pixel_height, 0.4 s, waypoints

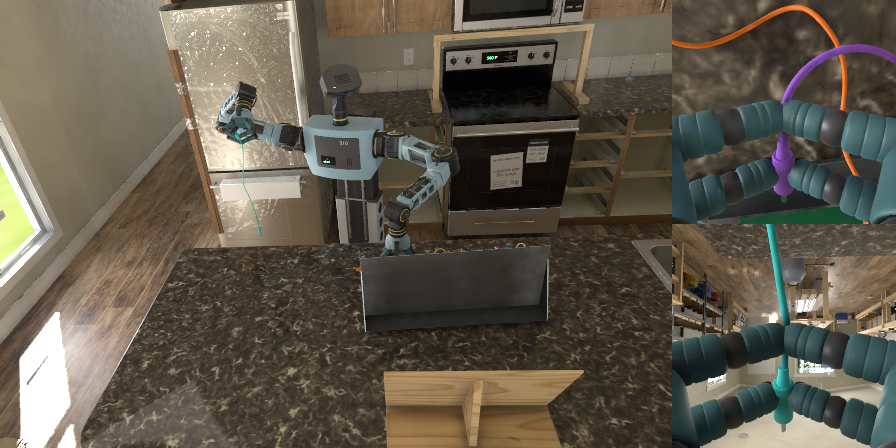R -405 661 1611, -8 58 -81, 100 0 -10, 0, tips 19 -5 108, 19 6 108, -19 9 107, -19 -10 107. L 133 1065 1366, 1 100 2, 98 -1 -19, 0, tips 19 4 107, 19 -6 107, -19 -10 107, -19 10 107. Base. Camera 1146, -5 54 84, 100 8 0

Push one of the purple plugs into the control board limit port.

R238142485500500500501t500512489i500481481m500482484r500518484 L401278064498477500500t500489490i500517483m500518484r500483484 B500500500
